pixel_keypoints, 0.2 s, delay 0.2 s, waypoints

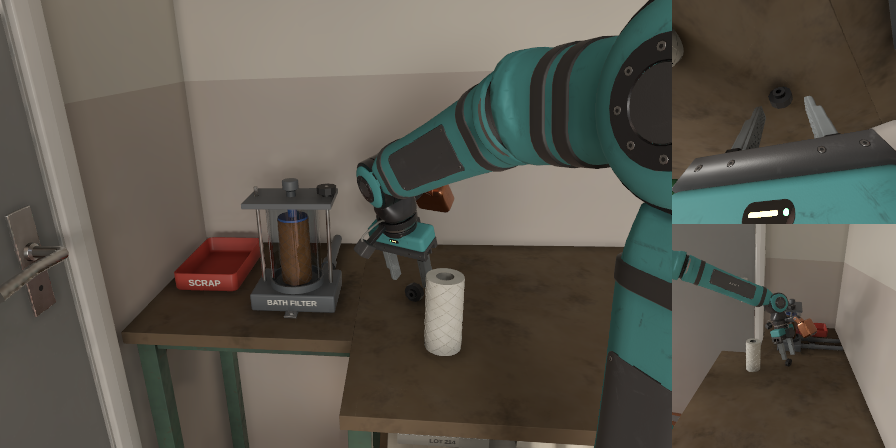R 141 98 921, 25 78 57, -79 -18 59, 56. Camera 469, -4 -94 -35

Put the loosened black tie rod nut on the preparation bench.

R582480555593580506558565505
